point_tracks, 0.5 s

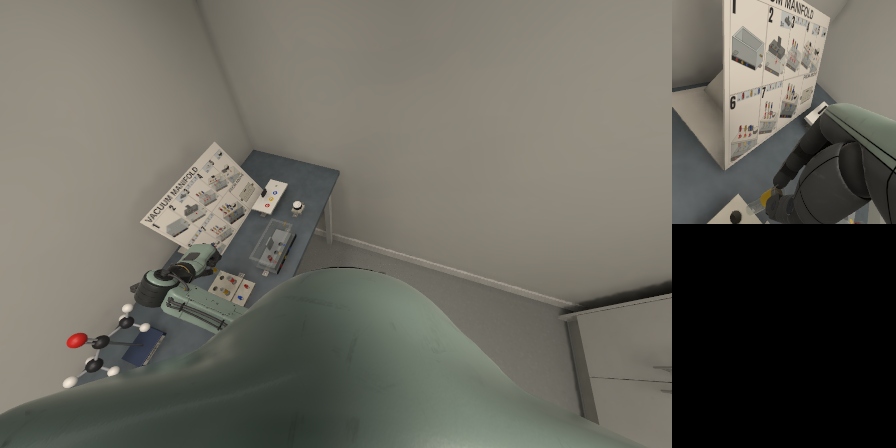R -443 150 791, -1 47 88, 1 -88 47, 3, tips 19 39 149, 22 67 150, 8 53 77, -14 50 68. Base. Camera 1749, 0 -52 -85
0: (190.4, 253.6, 0.684)
1: (208.6, 268.5, 0.785)
2: (210.4, 262.3, 0.796)
3: (0.019, 0.039, 0.149)
4: (0.022, 0.067, 0.150)
5: (0.008, 0.053, 0.077)
6: (-0.014, 0.050, 0.068)
base: (0.000, 0.000, 0.000)

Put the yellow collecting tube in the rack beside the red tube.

0: (212.6, 231.7, 0.657)
1: (228.8, 249.7, 0.758)
2: (230.0, 244.2, 0.768)
3: (0.021, 0.052, 0.145)
4: (0.024, 0.054, 0.146)
5: (0.008, 0.054, 0.076)
